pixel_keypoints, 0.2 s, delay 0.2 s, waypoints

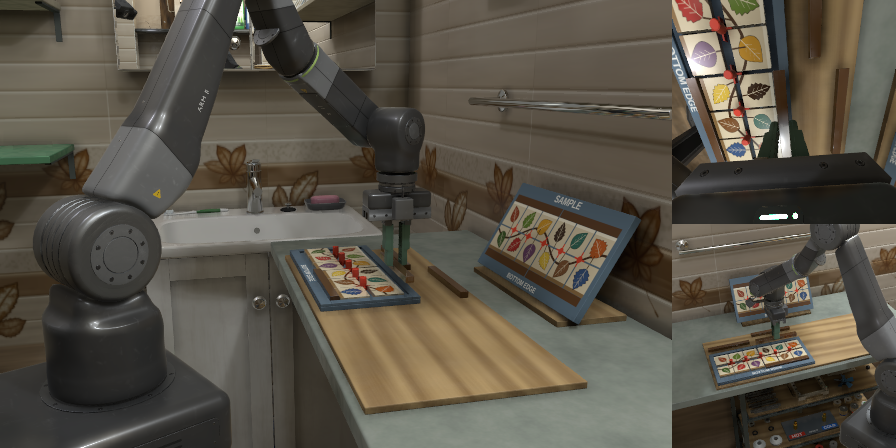R 105 60 1114, 1 98 22, 98 -5 21, 14. Base. Camera 1215, -1 -98 -22

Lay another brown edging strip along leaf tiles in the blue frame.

R559451500550552501566550500 B500500500
